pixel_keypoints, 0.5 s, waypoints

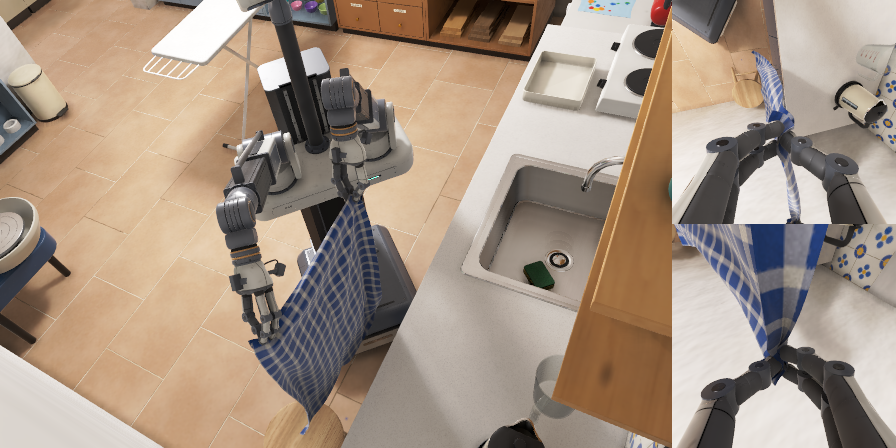R -142 221 1051, 23 97 2, 68 -15 -71, 0, tips 0 -11 146, 12 3 146, -12 4 148. L 42 -66 1227, 15 86 49, 71 25 -65, 0, tips 0 4 145, 12 -8 146, -12 -10 147. Camera 2336, -17 -60 -78

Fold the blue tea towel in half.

R439587548452659578459662580t500531481i500478488m500475484 L527400577537468570531466569t500471481i500522488m500524487
